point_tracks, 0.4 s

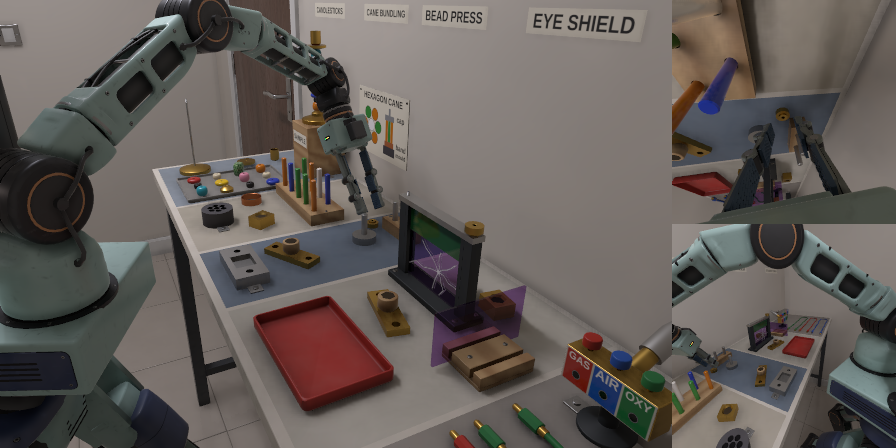R 69 -49 1090, 33 94 1, 77 -27 57, 37. Base. Camera 461, -1 -91 -41
0: (348.8, 147.3, 1.089)
1: (357.3, 203.6, 1.073)
2: (376.9, 197.0, 1.106)
base: (0.000, 0.000, 0.000)

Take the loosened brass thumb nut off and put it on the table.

0: (349.5, 151.9, 1.092)
1: (358.0, 208.1, 1.076)
2: (377.6, 201.3, 1.108)
